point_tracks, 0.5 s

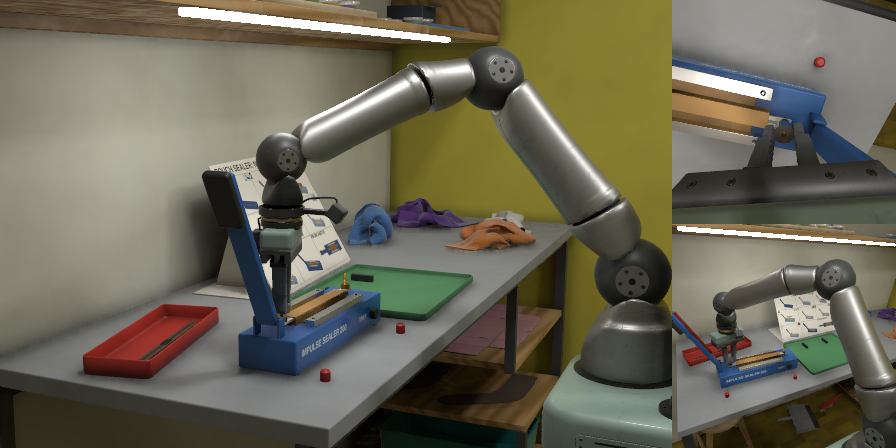R -84 122 1399, -1 99 17, -11 17 -98, 23. Camera 452, 1 -99 -17
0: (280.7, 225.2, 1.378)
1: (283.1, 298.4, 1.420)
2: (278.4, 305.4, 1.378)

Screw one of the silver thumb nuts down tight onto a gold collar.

0: (280.7, 228.1, 1.379)
1: (284.1, 303.2, 1.408)
2: (277.7, 306.2, 1.390)
